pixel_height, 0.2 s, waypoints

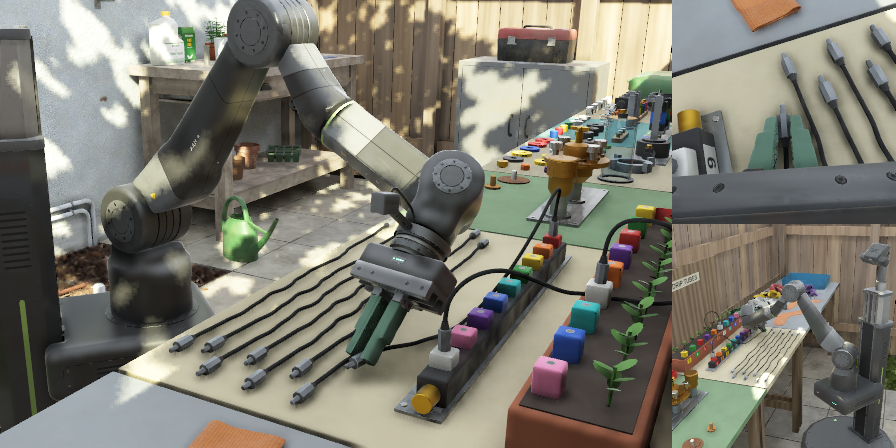R 37 374 771, -47 72 -51, -73 1 69, 12. Base. Camera 405, 0 28 96, 100 -1 0

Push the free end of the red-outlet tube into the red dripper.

R370312070502506490488 B500500500
